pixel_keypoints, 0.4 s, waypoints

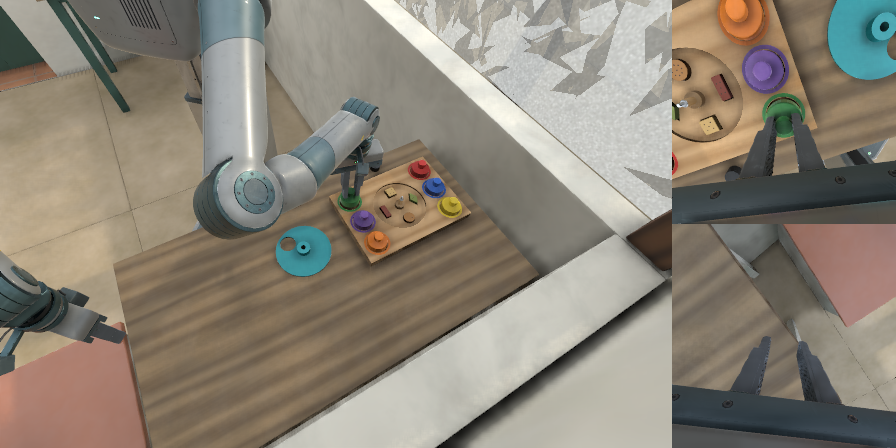R -476 227 667, -3 50 87, -96 -26 11, 38. L 41 -91 891, -3 50 87, -96 22 -16, 22. Base. Camera 804, 3 -50 -87

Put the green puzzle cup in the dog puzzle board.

R232641500 L517409505507453505519450504 B500500500
